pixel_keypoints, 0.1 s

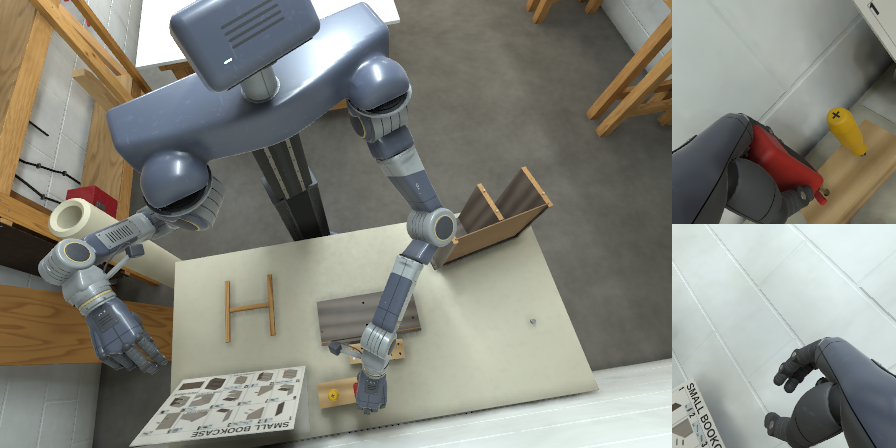R -354 256 682, 30 76 58, 58 34 -74, 30, tips 15 24 124, 23 69 125, 6 69 126, -10 40 66, -21 39 59. L 76 458 959, 3 41 91, 14 -90 40, 33, tips 27 -22 123, 18 -72 125, 3 -68 125, -12 -63 122, -28 -65 110. Base. Camera 2031, -8 -40 -91

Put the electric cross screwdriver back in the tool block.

R279639500317681503322706497t500500500m500500500r500500500l500500499 L529747521528735516526757522t499451476i502533487m502515494r500500500l500500500 B500500500
